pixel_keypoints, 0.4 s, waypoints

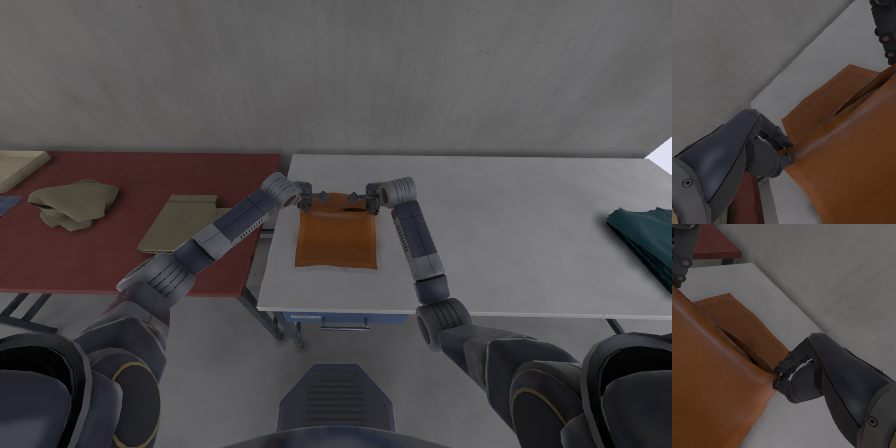R 118 -55 766, -1 55 84, -12 -83 54, 4, tips 15 33 125, 22 53 126, 5 52 127, -13 47 122, -27 49 110. L -100 -58 769, 1 55 84, -15 83 -54, 1, tips 16 -36 125, 22 -53 126, 5 -50 124, -13 -47 121, -27 -49 109. Base. Head 0 52. Camera 1482, 0 -62 -79

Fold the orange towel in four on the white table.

R542423438535464456534459448t506543477i496473486m500484491r500500500l500500500 L462422439468462456469458449t505458476i496526487m500511494r500500500l500500500 E499500
